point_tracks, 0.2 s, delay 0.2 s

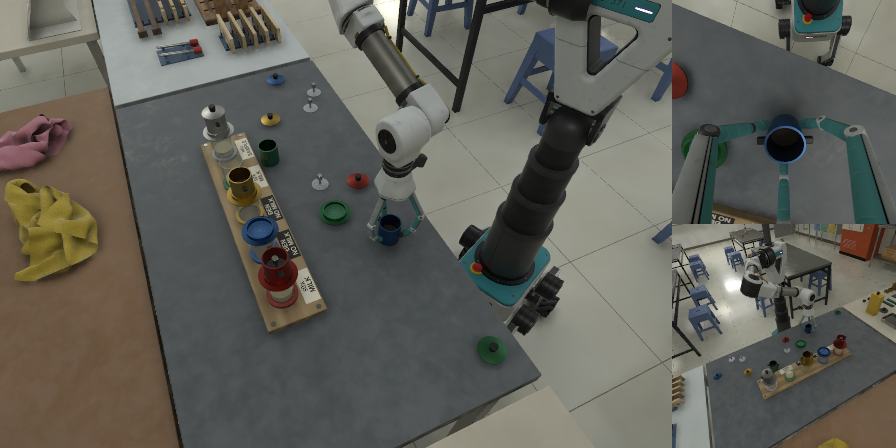R 124 15 1047, 1 62 78, 24 76 -60, 46, tips 0 -28 199, 26 15 199, -26 15 199. Base. Camera 860, -2 -62 -78
0: (392.5, 195.0, 0.953)
1: (383.6, 218.7, 1.067)
2: (392.6, 240.6, 1.027)
3: (0.000, -0.028, 0.199)
4: (0.026, 0.015, 0.199)
5: (-0.026, 0.015, 0.199)
base: (0.000, 0.000, 0.000)

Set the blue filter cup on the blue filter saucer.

0: (369.4, 177.8, 0.899)
1: (364.4, 207.1, 1.009)
2: (369.7, 224.8, 0.977)
3: (0.000, -0.019, 0.197)
4: (0.013, 0.008, 0.196)
5: (-0.012, 0.008, 0.196)
